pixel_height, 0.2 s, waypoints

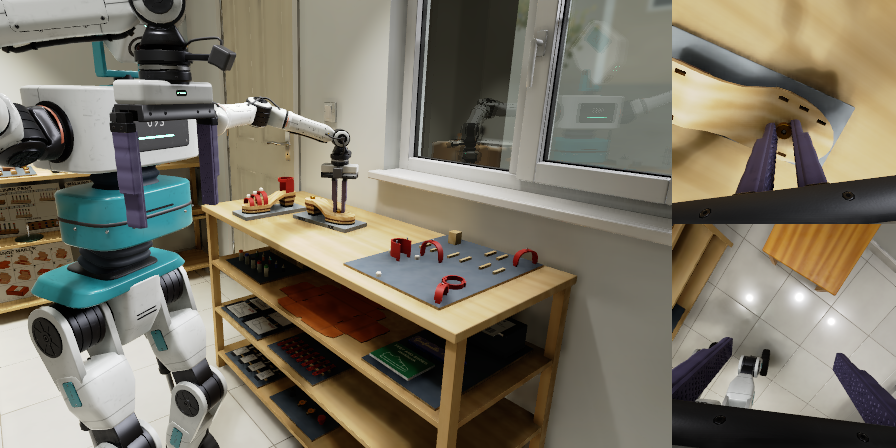R -219 153 609, 0 100 0, -42 0 -91, 128. L 17 408 1610, 0 100 0, 98 0 -20, 18. Base. Camera 472, 0 28 96, 100 -1 0

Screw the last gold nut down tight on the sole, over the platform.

L338208064500555500482 B500500500
